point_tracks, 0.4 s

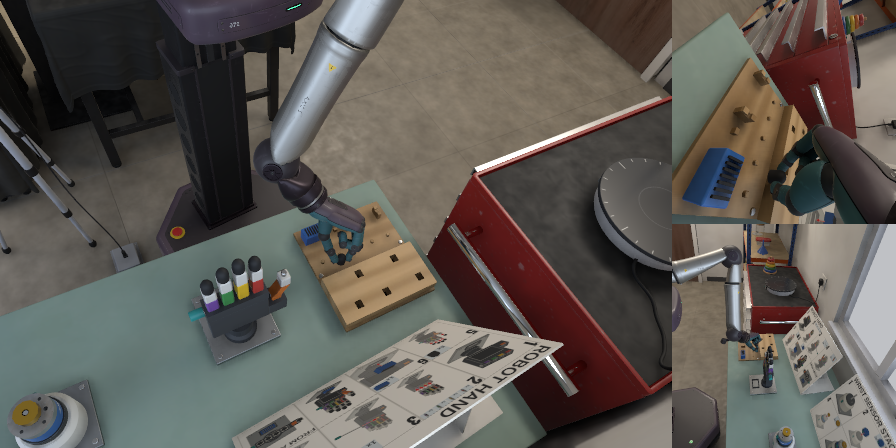R 12 61 908, 1 90 44, 97 -11 20, 4, tips 15 32 124, 16 59 125, 7 44 68, -10 40 61, -21 41 55. Base. Camera 839, 11 -53 -84
0: (340.9, 197.2, 0.855)
1: (335.1, 255.7, 0.906)
2: (347.5, 254.1, 0.911)
3: (0.015, 0.032, 0.124)
4: (0.016, 0.059, 0.125)
5: (0.007, 0.044, 0.068)
6: (-0.010, 0.040, 0.061)
7: (-0.021, 0.041, 0.055)
base: (0.000, 0.000, 0.000)

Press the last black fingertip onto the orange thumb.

0: (324.1, 178.7, 0.769)
1: (311.0, 243.4, 0.819)
2: (322.6, 244.4, 0.821)
3: (0.016, 0.044, 0.121)
4: (0.018, 0.047, 0.121)
5: (0.007, 0.044, 0.064)
6: (-0.010, 0.041, 0.057)
7: (-0.021, 0.041, 0.052)
